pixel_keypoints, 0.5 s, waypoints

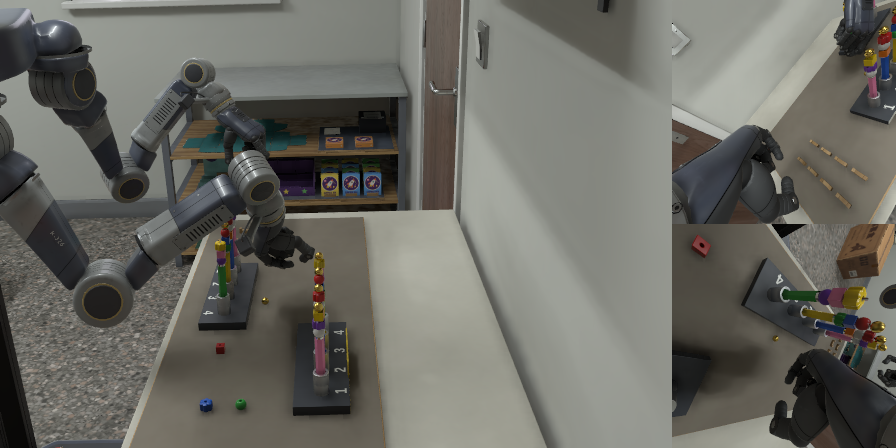R -63 72 1372, 71 50 49, -67 27 69, 14, tips 17 27 106, 17 67 107, 6 43 74, -10 40 66, -21 39 59. L -199 -122 1680, 2 92 39, -93 -13 35, 14, tips 17 -27 107, 17 -67 107, 7 -43 74, -10 -40 66, -22 -39 60. Base. Camera 1462, -3 -92 -39

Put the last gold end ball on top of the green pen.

R420505518459580509452576510t500500500i500500500m500500500r500500500l501500500 L407340500403416501418418499t500500500m500500500r500500500l500500500 B500500500
